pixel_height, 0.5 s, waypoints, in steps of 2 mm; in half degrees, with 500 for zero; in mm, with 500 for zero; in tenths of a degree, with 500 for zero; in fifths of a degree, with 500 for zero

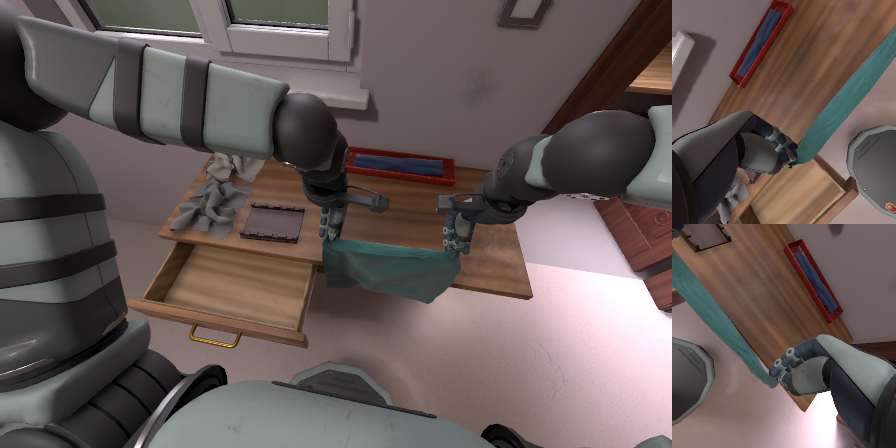R 205 395 221, -5 90 -43, 10 43 90, 0, tips 8 43 100, 19 38 102, 4 51 107, -11 41 102. L -4 408 258, -10 90 -41, -21 -43 -88, 0, tips 11 -35 103, 18 -43 106, 3 -43 105, -10 -38 103. Base. Head 10 55. Camera 1411, 0 82 57, 100 0 0

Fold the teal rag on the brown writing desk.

R448245500502500500500t508515491i497493496m500488494r500501500 L335231494502500499500t505477488i499517492m501508496r500499500 B500501500
